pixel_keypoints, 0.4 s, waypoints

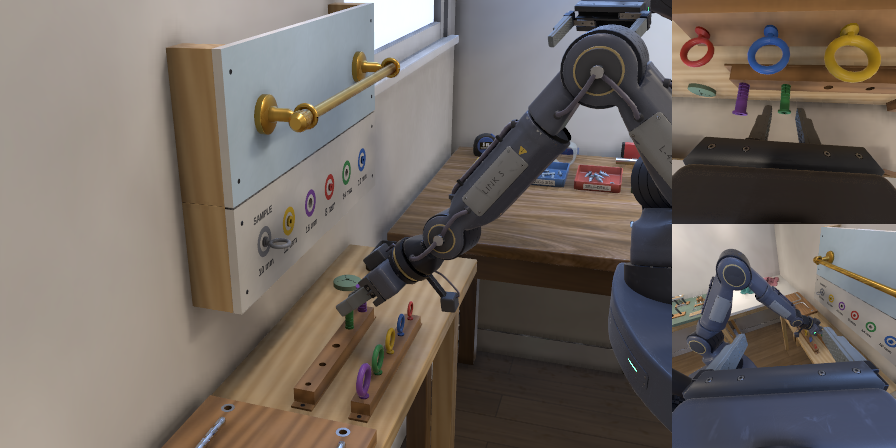R 409 -297 1236, -59 60 -54, -76 -19 62, 110. L 24 126 1237, -65 51 57, -46 33 -82, 34. Camera 638, -3 -93 -36

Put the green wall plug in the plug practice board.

R779176500790228500713223500 L564563501510620512515612490
